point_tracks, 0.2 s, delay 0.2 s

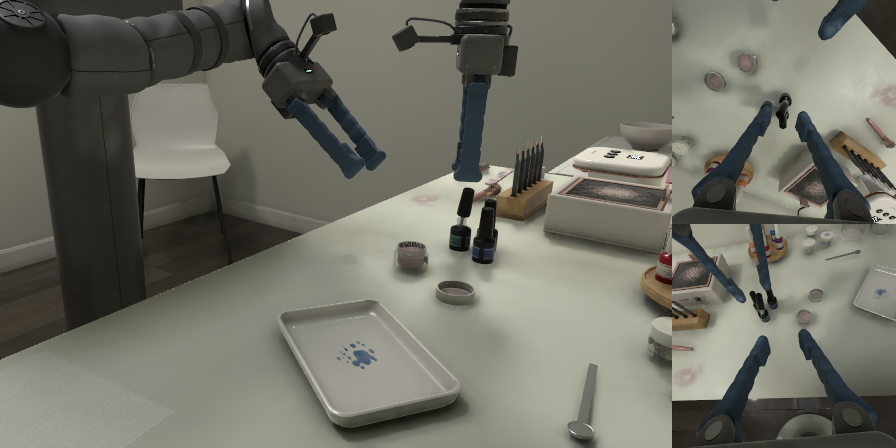R 35 -87 746, 62 77 -15, -51 25 -83, 46. L 172 -77 725, -2 95 31, 15 -30 94, 39. Camera 264, 2 -95 -31
0: (306.1, 93.4, 0.763)
1: (371.7, 155.0, 0.773)
2: (348.8, 162.7, 0.718)
10: (475.5, 69.6, 0.688)
11: (464.5, 159.9, 0.753)
12: (467.6, 169.1, 0.697)

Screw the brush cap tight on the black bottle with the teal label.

0: (303.8, 128.7, 0.817)
1: (380.8, 162.6, 0.807)
2: (360.6, 170.7, 0.752)
10: (475.3, 69.6, 0.688)
11: (464.5, 159.9, 0.753)
12: (467.6, 169.1, 0.697)
